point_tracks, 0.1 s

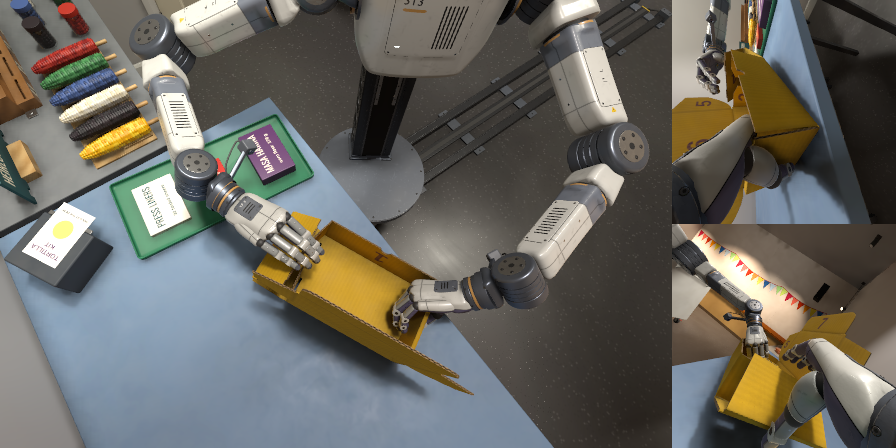R -67 41 648, 53 63 56, 64 14 -76, 96, tips 9 -24 117, 20 97 127, 4 102 125, -13 97 122, -27 96 107. L 149 195 699, -34 79 51, 89 44 -10, 5, tips 13 -34 124, 21 -54 123, 4 -54 123, -13 -63 120, -28 -59 108. Base. Camera 1537, 5 -36 -93
0: (256.2, 202.1, 0.581)
1: (282.7, 239.7, 0.692)
2: (317.7, 251.4, 0.604)
3: (0.009, -0.024, 0.117)
4: (0.020, 0.097, 0.127)
5: (0.004, 0.102, 0.125)
6: (-0.013, 0.097, 0.122)
7: (-0.027, 0.096, 0.107)
10: (438.5, 277.9, 0.638)
11: (415.0, 323.6, 0.698)
12: (403.5, 317.7, 0.700)
13: (0.013, -0.034, 0.124)
14: (0.021, -0.054, 0.123)
15: (0.004, -0.054, 0.123)
16: (-0.013, -0.063, 0.120)
17: (-0.028, -0.059, 0.108)
base: (0.000, 0.000, 0.000)

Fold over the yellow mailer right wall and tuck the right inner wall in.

0: (264.4, 207.0, 0.589)
1: (290.8, 243.9, 0.699)
2: (325.5, 255.1, 0.609)
3: (0.015, -0.005, 0.125)
4: (0.021, 0.097, 0.127)
5: (0.004, 0.101, 0.125)
7: (-0.028, 0.097, 0.106)
10: (428.0, 274.9, 0.648)
11: (405.3, 319.8, 0.708)
12: (396.3, 315.2, 0.710)
13: (0.018, -0.061, 0.114)
14: (0.021, -0.048, 0.120)
15: (0.004, -0.052, 0.122)
16: (-0.013, -0.064, 0.120)
